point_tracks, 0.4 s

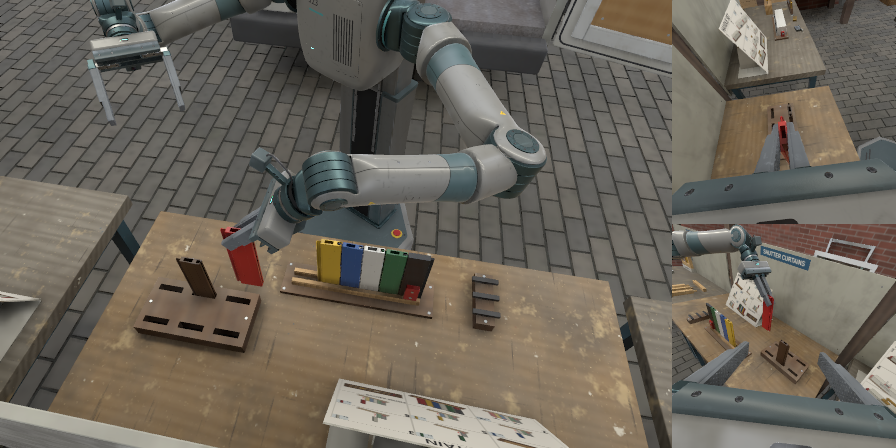R -395 -236 884, 35 93 -13, -91 30 -30, 128. L -188 26 770, -69 34 64, 18 -77 61, 12. Base. Camera 955, 1 -61 -79
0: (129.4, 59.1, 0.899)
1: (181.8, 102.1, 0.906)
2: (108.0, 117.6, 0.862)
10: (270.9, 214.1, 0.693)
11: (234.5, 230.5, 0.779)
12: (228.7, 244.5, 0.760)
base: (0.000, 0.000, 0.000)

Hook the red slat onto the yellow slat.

0: (129.6, 59.2, 0.899)
1: (181.9, 102.3, 0.906)
2: (108.0, 117.7, 0.862)
10: (318.8, 169.5, 0.702)
11: (276.9, 192.4, 0.785)
12: (273.9, 200.5, 0.773)
